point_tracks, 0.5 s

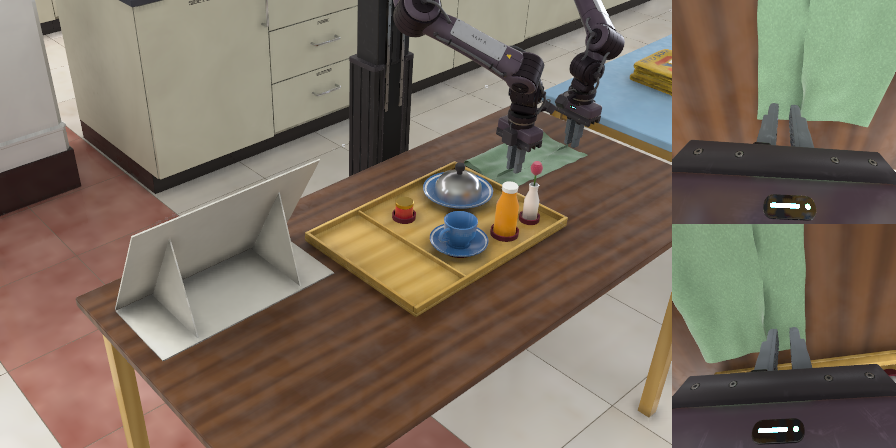R 451 -146 2040, -1 82 58, 58 48 -66, 13. L 628 -221 2150, -1 81 58, -58 -48 66, 13. Base. Camera 1062, -1 -83 -56
0: (520.0, 122.9, 1.971)
1: (508.6, 162.3, 2.051)
2: (518.1, 167.9, 2.029)
10: (579.4, 99.2, 2.080)
11: (566.2, 137.4, 2.161)
12: (575.8, 142.5, 2.139)
base: (0.000, 0.000, 0.000)

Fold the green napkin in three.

0: (519.9, 132.1, 1.991)
1: (508.1, 170.5, 2.072)
2: (517.4, 176.3, 2.050)
10: (576.5, 109.6, 2.096)
11: (563.0, 146.8, 2.177)
12: (572.3, 152.1, 2.156)
